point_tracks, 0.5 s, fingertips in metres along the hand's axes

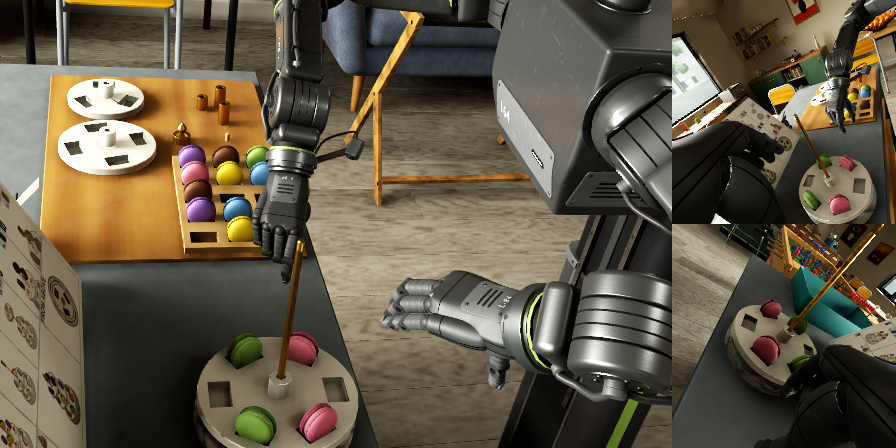R -59 50 1154, -6 85 52, -15 50 -85, 28, tips 12 11 105, 13 67 105, 5 36 62, -9 34 55, -18 32 50. L 100 100 772, -17 54 82, 74 62 -26, 81, tips 13 10 103, 18 -89 104, 3 -90 105, -11 -90 102, -24 -88 86. Base. Camera 804, 14 -81 -57
0: (292.3, 180.3, 1.092)
1: (292.8, 252.2, 1.174)
2: (285.6, 272.4, 1.134)
3 thumb: (0.012, 0.011, 0.105)
4 index: (0.013, 0.067, 0.105)
5 middle: (0.005, 0.036, 0.062)
6 ring: (-0.009, 0.034, 0.055)
7 little: (-0.018, 0.032, 0.050)
10: (495.0, 269.1, 0.674)
11: (496.7, 377.9, 0.759)
12: (406.6, 301.4, 0.785)
13 thumb: (0.013, 0.010, 0.103)
14 index: (0.018, -0.089, 0.104)
15 middle: (0.003, -0.090, 0.105)
16 ring: (-0.011, -0.090, 0.102)
17 little: (-0.024, -0.088, 0.086)
base: (0.000, 0.000, 0.000)

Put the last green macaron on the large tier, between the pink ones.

0: (274.5, 118.7, 1.222)
1: (275.4, 184.5, 1.309)
2: (273.5, 202.1, 1.270)
5 middle: (0.005, 0.036, 0.063)
10: (495.3, 269.7, 0.673)
11: (497.1, 378.6, 0.759)
12: (406.8, 302.1, 0.785)
